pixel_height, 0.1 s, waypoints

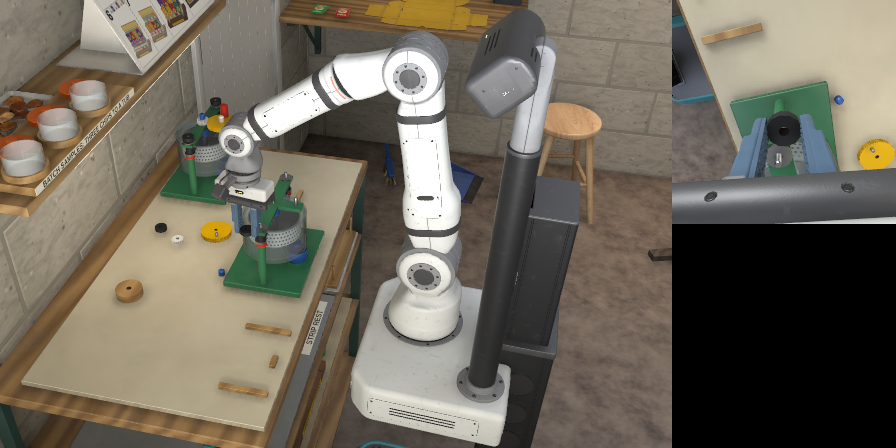R -173 956 1263, -1 100 0, -94 -1 34, 27. Base. Camera 1166, 1 60 80, 100 -1 0

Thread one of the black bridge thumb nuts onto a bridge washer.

R250218224500451499495 B500500499
